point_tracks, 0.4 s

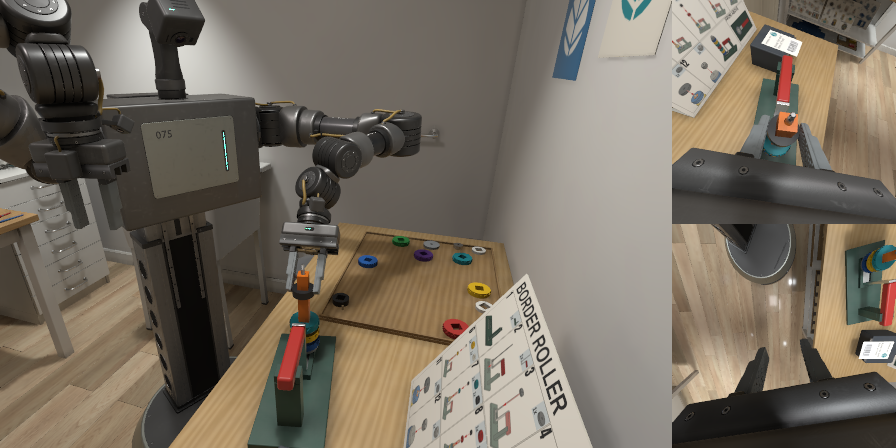R -366 -6 571, -1 92 40, 100 4 -6, 45. L -61 116 699, -11 91 -39, -99 -7 13, 40. Camera 1377, 1 -92 -40
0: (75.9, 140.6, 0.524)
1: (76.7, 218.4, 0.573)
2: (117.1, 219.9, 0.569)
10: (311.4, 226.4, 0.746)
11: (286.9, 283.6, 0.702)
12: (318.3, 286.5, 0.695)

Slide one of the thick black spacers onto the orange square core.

0: (76.2, 140.2, 0.524)
1: (77.0, 218.1, 0.573)
2: (117.4, 219.6, 0.569)
10: (312.0, 249.3, 0.767)
11: (290.6, 306.3, 0.723)
12: (316.4, 308.9, 0.716)
